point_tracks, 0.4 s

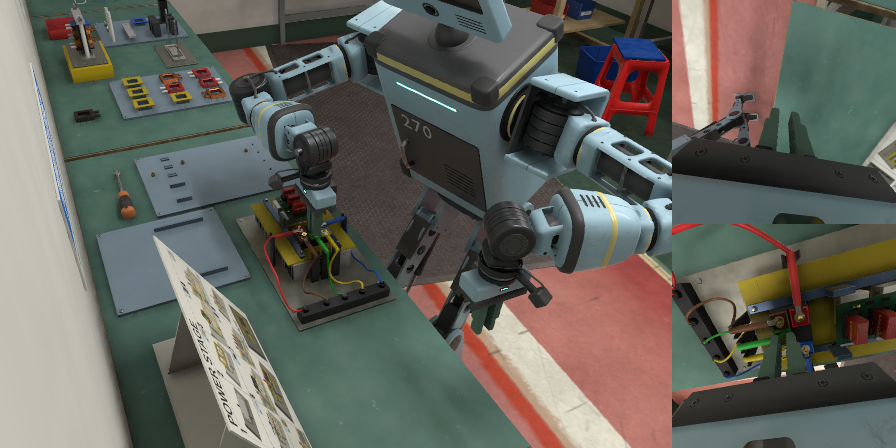R -48 9 1323, -3 79 61, -43 -56 70, 9. L 258 176 1045, -4 79 61, -91 22 -35, 15. Base. Camera 911, 3 -79 -61
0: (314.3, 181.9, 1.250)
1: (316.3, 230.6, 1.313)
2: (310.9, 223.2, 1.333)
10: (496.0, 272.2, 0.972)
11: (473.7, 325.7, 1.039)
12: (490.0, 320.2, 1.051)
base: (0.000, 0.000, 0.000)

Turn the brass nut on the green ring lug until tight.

0: (314.4, 181.8, 1.250)
1: (311.2, 229.2, 1.316)
2: (315.7, 224.5, 1.330)
10: (496.1, 272.3, 0.972)
11: (473.8, 325.8, 1.039)
12: (490.2, 320.3, 1.051)
